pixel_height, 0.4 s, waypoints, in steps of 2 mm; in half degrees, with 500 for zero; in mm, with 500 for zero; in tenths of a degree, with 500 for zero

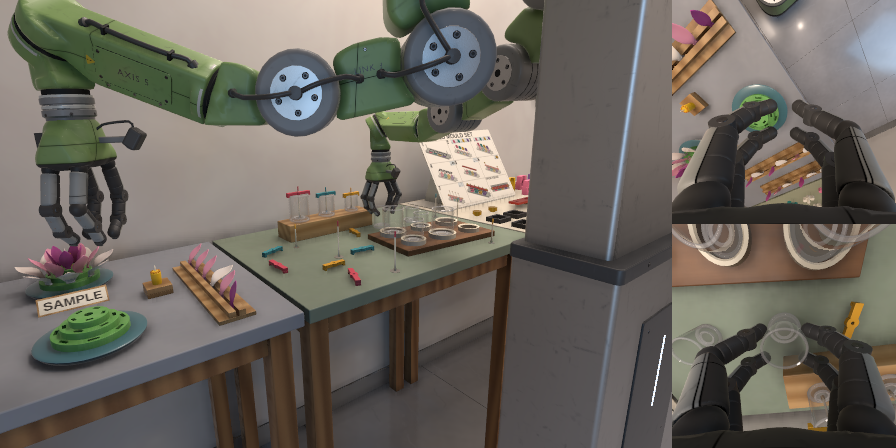R 130 288 1231, 1 100 0, -89 0 -46, 36, tips 19 -26 146, 18 27 146, -18 25 146, -18 -25 146. L -336 143 537, 0 100 0, -5 0 -100, 16, tips 18 16 146, 18 -16 146, -18 -16 146, -18 16 146. Base. Camera 1149, -1 26 97, 100 4 0

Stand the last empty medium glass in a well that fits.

R400191458500513501485t499511497i500484496m500485496r500515496 L092231503500500500501i500499500m500499500r500501500 B500500500
